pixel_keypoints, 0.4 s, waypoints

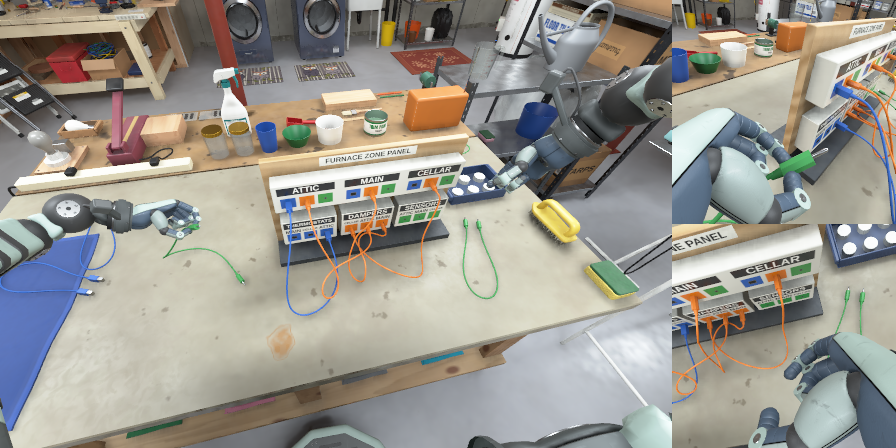R 269 -66 490, -76 61 23, 28 -1 96, 20, tips 14 17 91, 14 62 92, 5 37 62, -8 34 55. L -299 13 597, 78 58 24, -28 66 -69, 3, tips 14 -28 90, 15 -48 92, 5 -38 53, -8 -36 47. Base. Head -8 49. Camera 677, 0 -66 -75

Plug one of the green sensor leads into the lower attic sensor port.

R715374500654440495649444505t500500500i500500500m500500500r500500501 L285423427347465422350458418t500495498i501504498m500500500r500500500
